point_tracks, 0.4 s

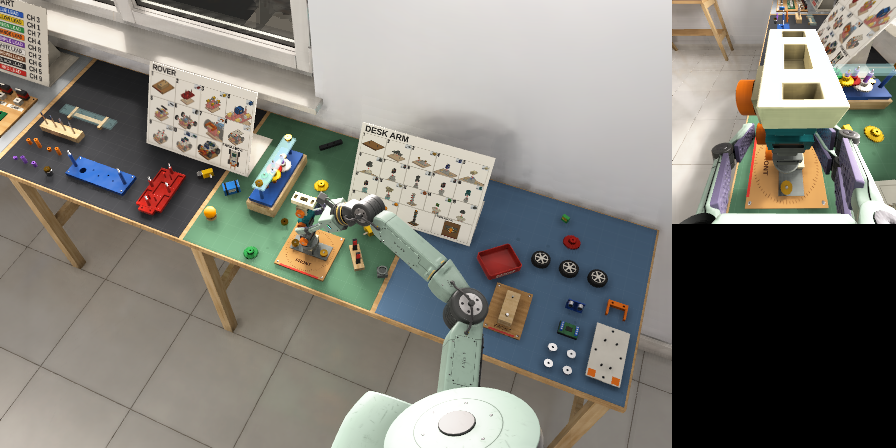R -86 -12 1826, -70 10 71, 41 -75 52, 73. Base. Camera 1669, -3 -57 -82
0: (334.5, 214.5, 1.742)
1: (298.8, 230.8, 1.802)
2: (312.7, 207.2, 1.850)
base: (0.000, 0.000, 0.000)

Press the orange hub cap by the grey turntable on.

0: (334.5, 215.6, 1.746)
1: (298.3, 232.9, 1.804)
2: (313.4, 207.2, 1.857)
